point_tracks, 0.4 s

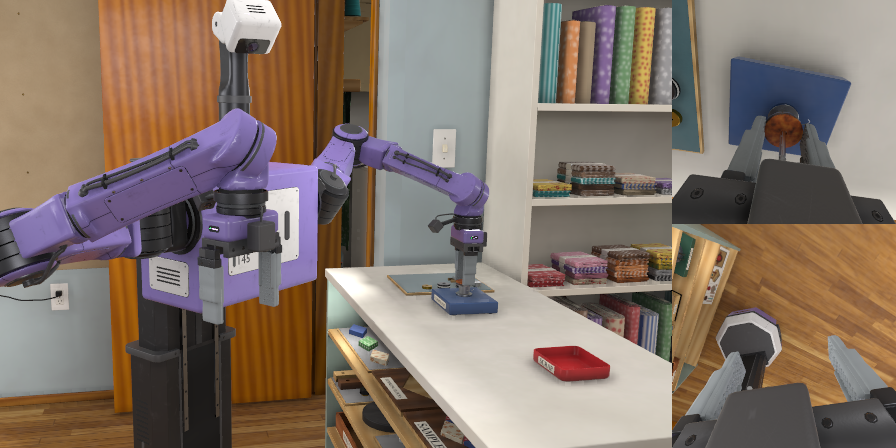R -124 106 985, -1 99 17, -61 13 -79, 94. L 311 130 1804, -2 99 17, 19 17 -97, 41. Base. Camera 506, 1 -99 -17
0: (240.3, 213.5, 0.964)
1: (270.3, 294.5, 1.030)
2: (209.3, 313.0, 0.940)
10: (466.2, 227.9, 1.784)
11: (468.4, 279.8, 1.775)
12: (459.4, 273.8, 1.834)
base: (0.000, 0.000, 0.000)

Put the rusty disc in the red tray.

0: (240.2, 213.6, 0.964)
1: (270.2, 294.6, 1.030)
2: (209.1, 313.1, 0.940)
10: (467.8, 204.1, 1.772)
11: (469.3, 255.9, 1.768)
12: (461.6, 251.4, 1.817)
